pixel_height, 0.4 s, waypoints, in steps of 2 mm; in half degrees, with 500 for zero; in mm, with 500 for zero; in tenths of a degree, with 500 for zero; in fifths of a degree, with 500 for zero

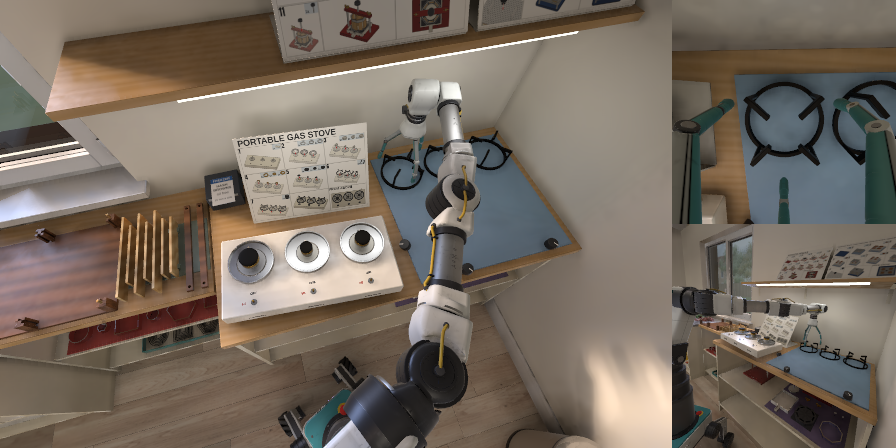R 248 889 767, 0 100 0, 96 0 -27, 168, tips 0 -91 200, 79 45 200, -78 45 200. Base. Head -39 60. Camera 1765, 0 87 49, 100 0 0

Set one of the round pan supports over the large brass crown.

R400170410501501500499t500500500i500500500m500501500 B500500500
